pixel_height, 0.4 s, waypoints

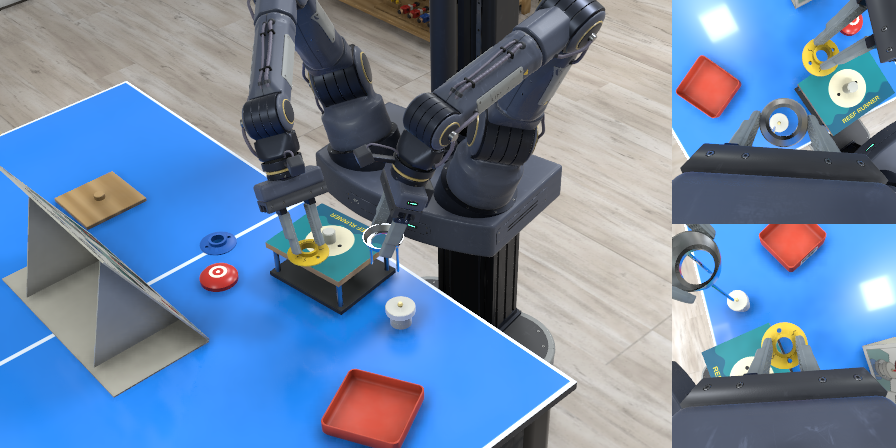R -125 1109 1420, 22 89 -40, -88 1 -47, 33. L 4 1067 1374, -37 93 -5, -13 0 99, 67. Camera 1313, -4 60 80, 100 7 0

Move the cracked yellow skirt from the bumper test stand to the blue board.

R274318135500509500467 L382235246500500500491
